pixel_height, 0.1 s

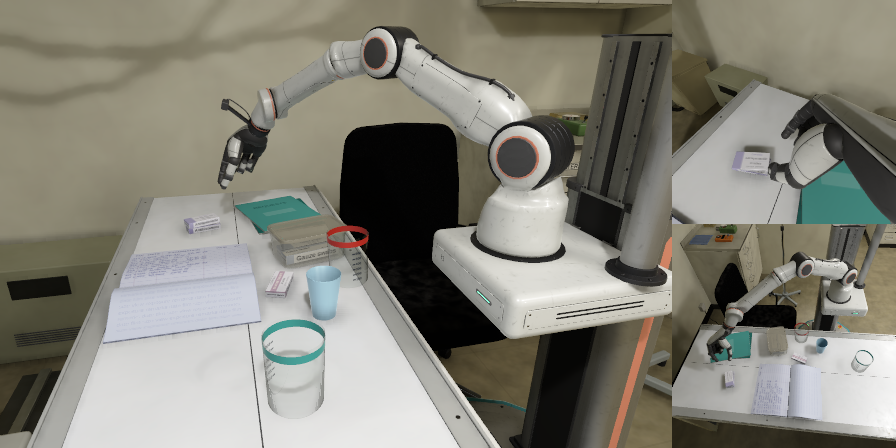R -338 399 1360, -40 88 -24, -34 11 94, 34, tips 21 28 177, 21 105 178, 9 62 105, -14 57 94, -30 56 85. Camera 540, 0 37 93, 100 0 0

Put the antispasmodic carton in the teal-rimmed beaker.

R216188114504486503501t500500500i499500500m500500501r500500500l500499500
